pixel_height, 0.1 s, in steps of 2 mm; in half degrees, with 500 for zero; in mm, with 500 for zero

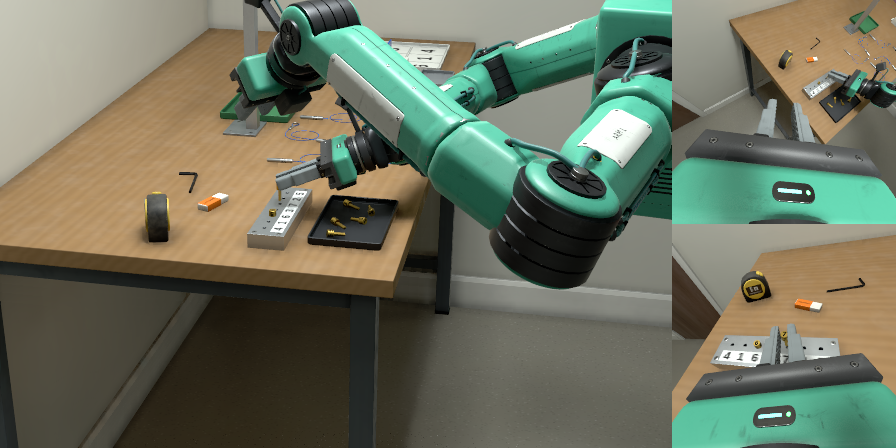R -82 666 1745, -93 36 -1, -2 -1 100, 11. L -101 424 1369, -41 63 66, 82 -5 57, 22. Camera 1534, 0 39 92, 100 -1 0

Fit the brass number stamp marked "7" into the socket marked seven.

R283182431500499501489 L253106555
